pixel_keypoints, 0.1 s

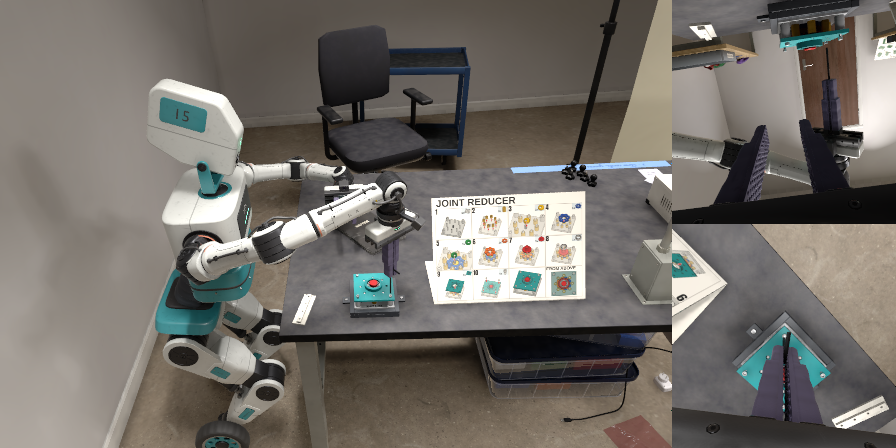R 144 124 1273, 6 81 58, -80 39 -46, 3. L 31 -14 1457, 3 58 -82, 100 -6 -1, 36. Base. Camera 990, -6 -82 -57

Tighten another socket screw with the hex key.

R553514501554566500552572500 L508460500 B500500500
